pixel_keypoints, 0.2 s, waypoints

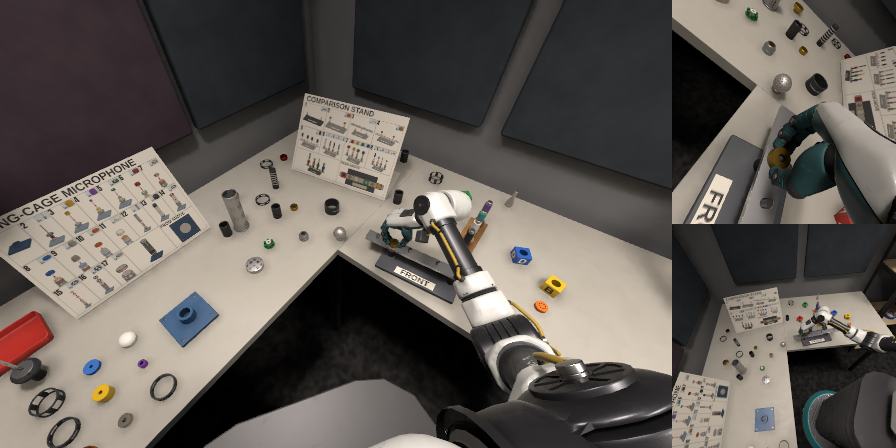R 173 53 828, 0 67 74, -81 -43 39, 20, tips 14 29 124, 23 64 125, 6 65 126, -10 41 58, -21 41 52. Base. Head -18 48. Camera 736, 0 -66 -75

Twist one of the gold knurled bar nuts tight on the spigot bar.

R564483500558530500556520501t503517495i499492498m501491496r499501498l500500500 B500500499 E503500
